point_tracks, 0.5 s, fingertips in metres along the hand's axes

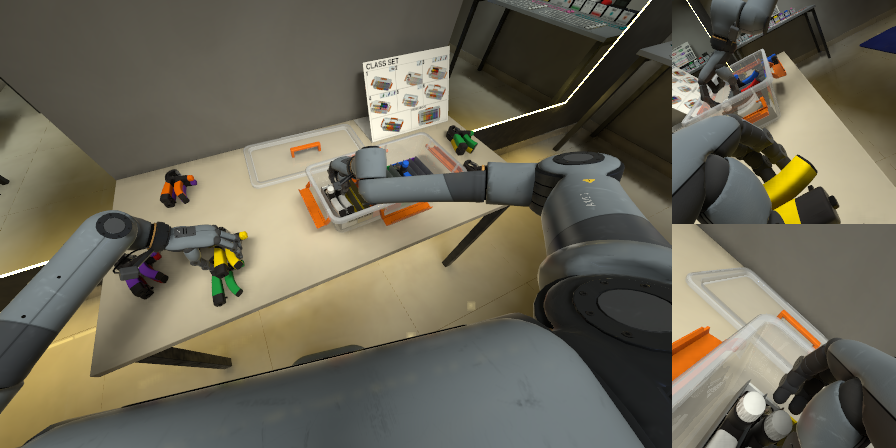R 10 -128 753, -5 48 88, -47 -79 40, 40, tips 17 18 124, 26 74 125, 6 75 125, -13 41 61. L -289 92 592, 24 62 75, -86 50 -14, 53, tips 16 -12 124, 27 -84 125, 6 -80 125, -13 -42 57. Base. Camera 655, 0 -56 -83
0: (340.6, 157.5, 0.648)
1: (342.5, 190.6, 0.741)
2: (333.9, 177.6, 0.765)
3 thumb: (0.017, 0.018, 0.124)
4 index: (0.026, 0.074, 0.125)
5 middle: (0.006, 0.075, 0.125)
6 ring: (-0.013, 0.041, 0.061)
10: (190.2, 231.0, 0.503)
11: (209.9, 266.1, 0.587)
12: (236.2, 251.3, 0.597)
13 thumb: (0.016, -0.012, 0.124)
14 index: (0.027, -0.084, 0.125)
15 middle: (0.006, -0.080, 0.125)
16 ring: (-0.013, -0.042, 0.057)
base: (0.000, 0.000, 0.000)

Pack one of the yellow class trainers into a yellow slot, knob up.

0: (333.6, 116.5, 0.568)
1: (329.3, 162.7, 0.649)
2: (322.1, 147.9, 0.680)
3 thumb: (0.017, 0.016, 0.123)
4 index: (0.026, 0.077, 0.124)
5 middle: (0.006, 0.077, 0.125)
6 ring: (-0.013, 0.040, 0.067)
10: (206.0, 188.7, 0.540)
11: (241.4, 222.7, 0.619)
12: (255.9, 208.2, 0.609)
13 thumb: (0.019, -0.046, 0.116)
14 index: (0.025, -0.068, 0.124)
15 middle: (0.006, -0.064, 0.120)
16 ring: (-0.013, -0.041, 0.058)
